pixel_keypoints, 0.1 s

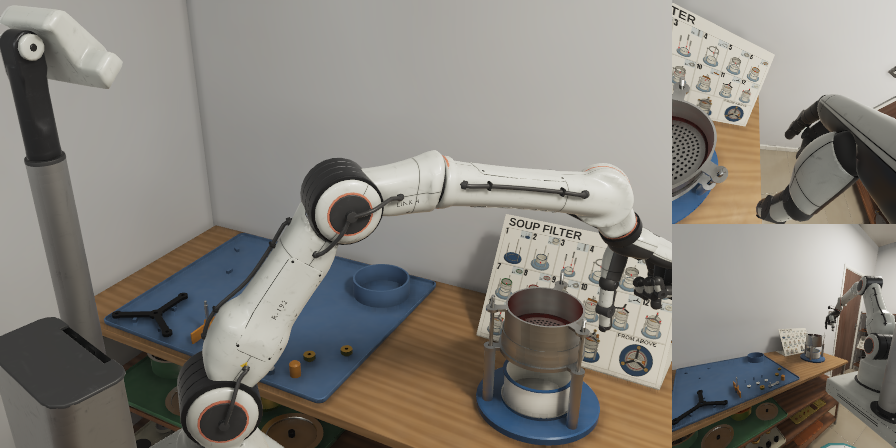R 523 152 1333, 4 91 41, 87 -23 44, 73, tips 21 3 177, 21 132 178, 8 62 106, -14 57 94, -30 55 85. Base. Camera 1036, -4 -90 -42

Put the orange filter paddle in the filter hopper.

R763525528743624526768603527t500511500i500490500m501500500r500500500l501500500 B500500500
